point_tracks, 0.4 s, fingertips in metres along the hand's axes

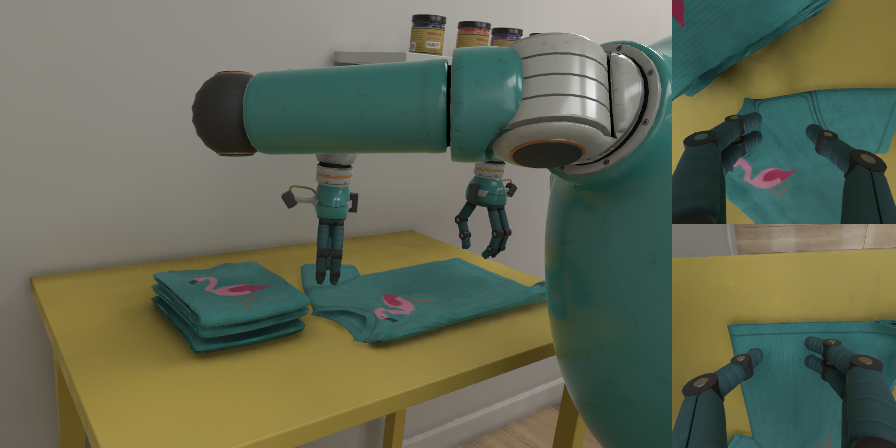R 295 46 1168, -7 97 25, 57 25 -78, 46, tips 0 -32 145, 12 31 147, -12 31 147. L -15 75 960, -7 96 25, -2 -26 97, 48, tips 0 33 146, 12 -32 147, -12 -32 147. Base. Camera 1138, 7 -96 -25
0: (485.5, 188.3, 1.138)
1: (465.4, 240.8, 1.193)
2: (489.8, 249.6, 1.142)
3 thumb: (0.000, -0.032, 0.145)
4 index: (0.012, 0.031, 0.147)
5 middle: (-0.012, 0.031, 0.147)
10: (331.4, 198.2, 0.930)
11: (326.1, 260.6, 0.993)
12: (326.5, 273.8, 0.927)
13 thumb: (0.000, 0.033, 0.146)
14 index: (0.012, -0.032, 0.147)
15 middle: (-0.012, -0.032, 0.147)
base: (0.000, 0.000, 0.000)

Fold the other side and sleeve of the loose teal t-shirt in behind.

0: (483.2, 193.4, 1.142)
1: (463.7, 245.5, 1.198)
2: (488.0, 254.5, 1.146)
3 thumb: (0.000, -0.033, 0.145)
10: (329.4, 204.0, 0.935)
11: (319.2, 265.5, 0.997)
12: (331.0, 279.3, 0.935)
